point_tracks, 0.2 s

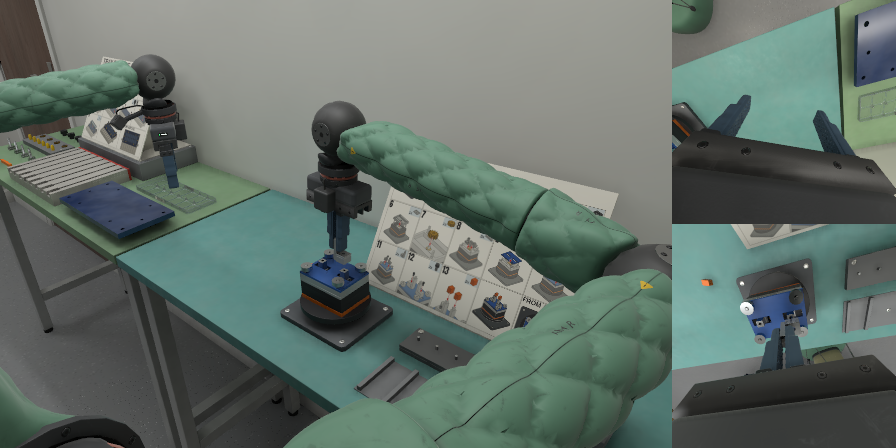R 4 32 956, -1 89 46, 73 32 -60, 6. L -356 -108 1169, 5 89 46, -29 -43 86, 88. Camera 1487, -5 -89 -46
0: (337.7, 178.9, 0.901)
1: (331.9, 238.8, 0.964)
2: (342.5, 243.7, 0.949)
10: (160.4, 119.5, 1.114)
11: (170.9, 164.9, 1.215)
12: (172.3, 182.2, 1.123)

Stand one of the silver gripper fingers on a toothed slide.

0: (341.9, 184.5, 0.909)
1: (335.0, 244.0, 0.970)
2: (343.2, 248.0, 0.958)
10: (160.2, 119.4, 1.114)
11: (170.7, 164.9, 1.215)
12: (172.1, 182.2, 1.123)
